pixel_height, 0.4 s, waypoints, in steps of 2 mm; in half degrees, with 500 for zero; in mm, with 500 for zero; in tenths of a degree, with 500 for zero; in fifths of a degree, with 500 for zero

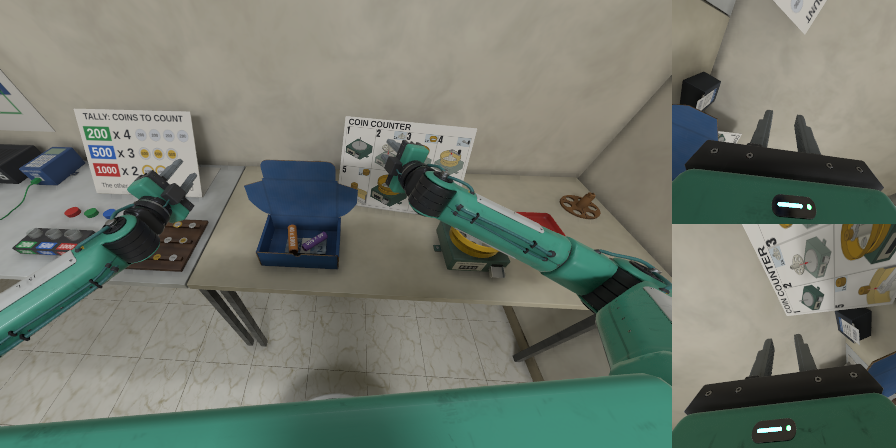R 138 352 573, -25 12 96, -24 95 -18, 30. L -371 365 500, 9 -3 100, -40 -92 1, 33. Base. Head -4 48. Camera 1443, 0 74 67, 100 0 0

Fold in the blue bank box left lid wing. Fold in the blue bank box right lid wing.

R385163525448497508500 L202173523452490480497 B500500500
